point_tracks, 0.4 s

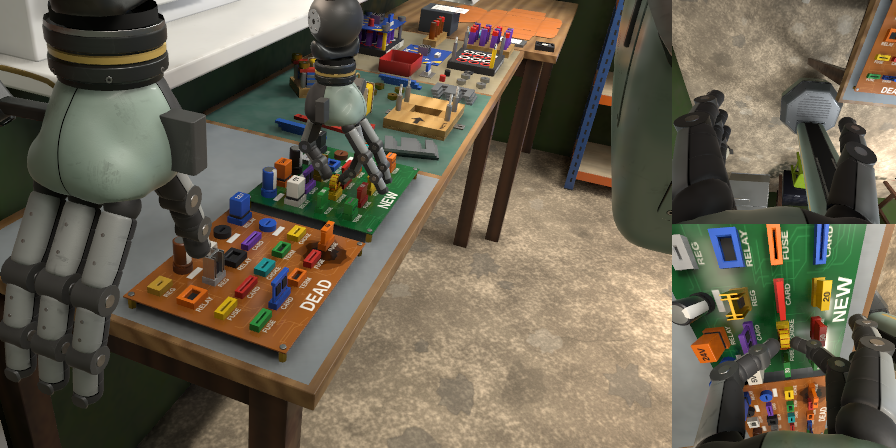R -2 -81 982, -1 88 48, 92 19 -33, 11, tips 0 -14 143, 23 78 145, 0 15 147, -23 87 141. L -131 45 406, -8 86 51, 35 -45 82, 126, tips 0 76 145, 23 -74 147, 0 -74 147, -23 -74 147. Base. Camera 471, 8 -86 -51
0: (334.1, 97.0, 0.925)
1: (324.5, 169.7, 0.988)
2: (342.8, 173.0, 0.977)
3: (0.000, -0.014, 0.143)
4: (0.023, 0.078, 0.145)
5: (0.000, 0.015, 0.147)
6: (-0.023, 0.087, 0.141)
10: (115.2, 117.8, 0.346)
11: (194.6, 239.2, 0.466)
12: (52.4, 363.7, 0.347)
13: (0.000, 0.076, 0.145)
14: (0.023, -0.074, 0.147)
15: (0.000, -0.074, 0.147)
16: (-0.023, -0.074, 0.147)
base: (0.000, 0.000, 0.000)

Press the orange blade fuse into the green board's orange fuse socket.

0: (332.0, 97.4, 0.860)
1: (321.0, 175.1, 0.923)
2: (342.4, 179.0, 0.912)
3: (0.000, -0.016, 0.144)
4: (0.023, 0.091, 0.138)
5: (0.000, 0.016, 0.146)
6: (-0.023, 0.094, 0.137)
10: (115.3, 117.9, 0.346)
11: (194.5, 239.3, 0.466)
12: (52.3, 363.8, 0.346)
